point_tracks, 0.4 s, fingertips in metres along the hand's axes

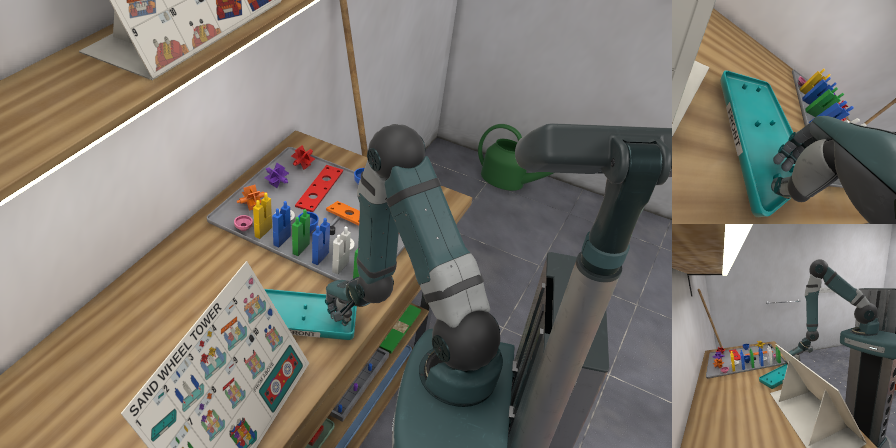R 5 221 1705, -3 75 66, -49 -59 64, 15, tips 7 29 124, 21 59 125, 4 59 125. Base. Camera 1332, 3 -75 -66
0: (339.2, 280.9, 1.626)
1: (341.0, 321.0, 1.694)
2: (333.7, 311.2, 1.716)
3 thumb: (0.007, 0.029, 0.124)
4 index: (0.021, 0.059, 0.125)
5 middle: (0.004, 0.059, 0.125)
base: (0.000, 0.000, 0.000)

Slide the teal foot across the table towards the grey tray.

0: (320.2, 260.2, 1.641)
1: (319.0, 302.5, 1.704)
2: (313.2, 293.7, 1.726)
3 thumb: (0.015, 0.033, 0.124)
4 index: (0.021, 0.061, 0.125)
5 middle: (0.004, 0.061, 0.125)
